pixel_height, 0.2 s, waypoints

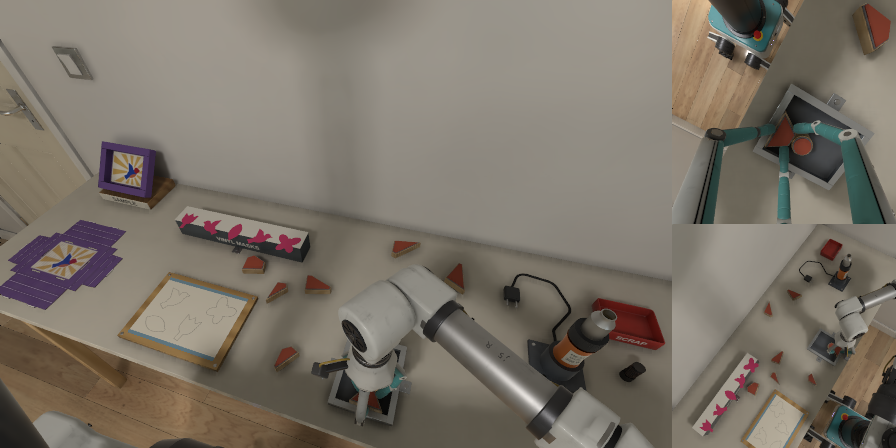R 33 694 220, 0 100 -1, 31 1 95, 31, tips 0 -21 199, 19 12 199, -18 11 200. Base. Camera 721, -3 71 70, 100 4 0

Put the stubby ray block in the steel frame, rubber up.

R367396025500500500485t500506499i493495498m507495498 B500500500
